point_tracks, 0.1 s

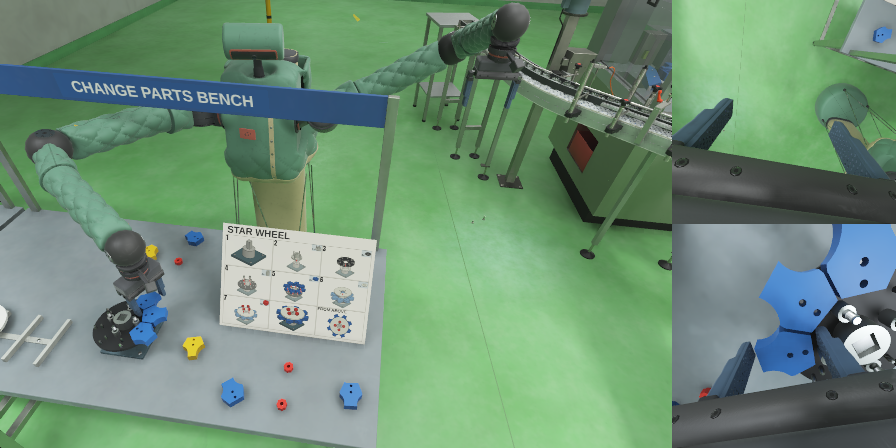R -516 214 1077, -3 75 66, -51 55 -66, 70. L 429 -347 1108, -3 75 66, -100 -6 2, 110. Base. Camera 970, 3 -75 -66
0: (135.7, 271.4, 0.998)
1: (162.0, 289.5, 1.107)
2: (135.1, 311.8, 1.048)
10: (498.4, 58.0, 1.029)
11: (462.5, 100.2, 1.109)
12: (508.4, 102.6, 1.107)
base: (0.000, 0.000, 0.000)

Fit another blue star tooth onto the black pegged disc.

0: (134.5, 268.6, 0.992)
1: (161.0, 287.1, 1.100)
2: (133.9, 309.4, 1.041)
10: (498.4, 58.0, 1.029)
11: (462.5, 100.2, 1.109)
12: (508.4, 102.5, 1.107)
